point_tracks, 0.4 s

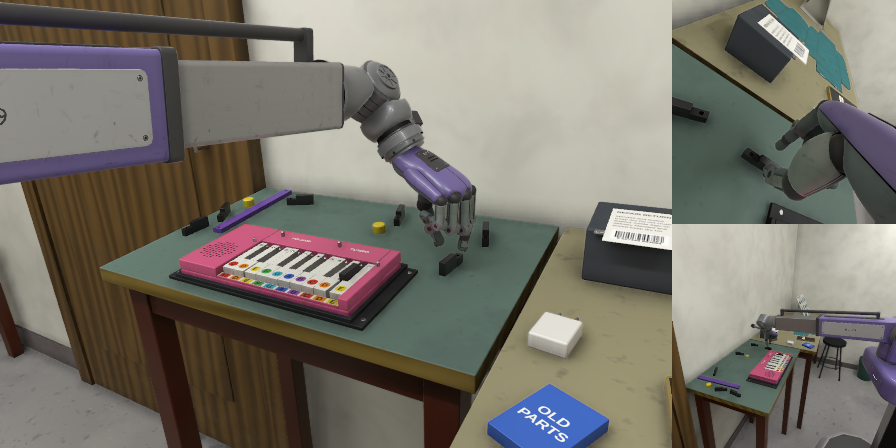R 154 22 741, 7 93 37, 77 19 -61, 5, tips 21 33 123, 21 69 123, 7 37 86, -9 31 79, -18 32 71. Base. Camera 1214, -7 -93 -37
0: (446.3, 155.2, 0.697)
1: (437.7, 237.2, 0.749)
2: (453.8, 240.9, 0.734)
3: (0.021, 0.033, 0.123)
4: (0.021, 0.069, 0.123)
5: (0.007, 0.037, 0.086)
6: (-0.009, 0.031, 0.079)
7: (-0.018, 0.032, 0.071)
base: (0.000, 0.000, 0.000)

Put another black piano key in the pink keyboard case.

0: (443.9, 168.4, 0.703)
1: (436.5, 248.9, 0.754)
2: (452.5, 252.6, 0.739)
4: (0.021, 0.070, 0.123)
5: (0.007, 0.036, 0.086)
6: (-0.009, 0.031, 0.077)
7: (-0.018, 0.033, 0.071)
